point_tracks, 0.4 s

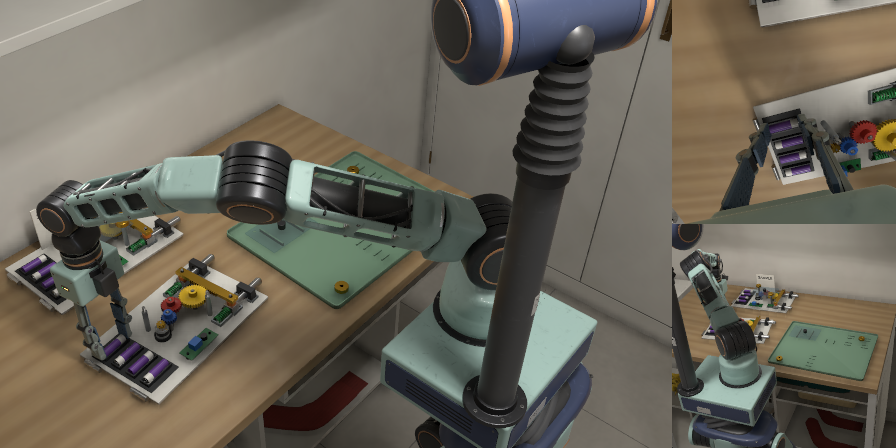R -396 197 1363, 6 79 61, 56 -53 64, 49. Base. Camera 1068, 0 -77 -64
0: (91.9, 284.9, 1.290)
1: (94.2, 348.3, 1.341)
2: (123.3, 323.7, 1.385)
base: (0.000, 0.000, 0.000)

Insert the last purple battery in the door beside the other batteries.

0: (92.0, 284.9, 1.290)
1: (92.0, 350.2, 1.338)
2: (125.4, 322.0, 1.388)
